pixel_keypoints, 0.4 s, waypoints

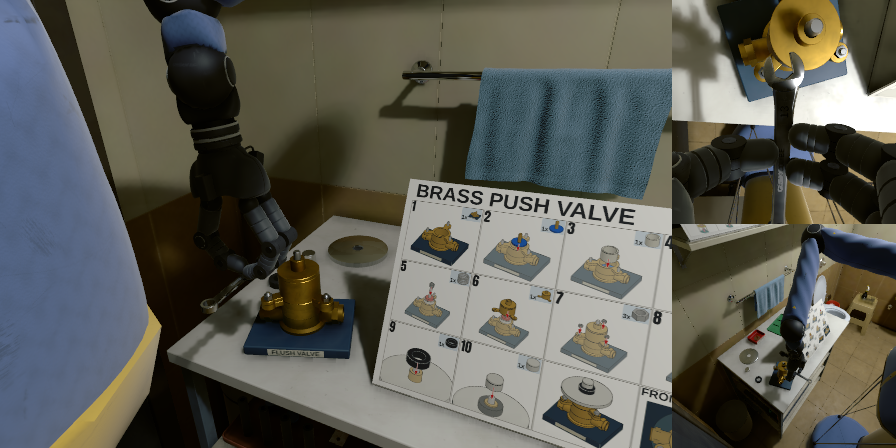R -120 67 612, 15 93 34, 90 2 -44, 6, tips 0 -16 159, 15 13 161, -15 12 161. Camera 1276, -4 -91 -42

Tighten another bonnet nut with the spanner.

R383495547399607542411606553t500505497i500495497m500495497
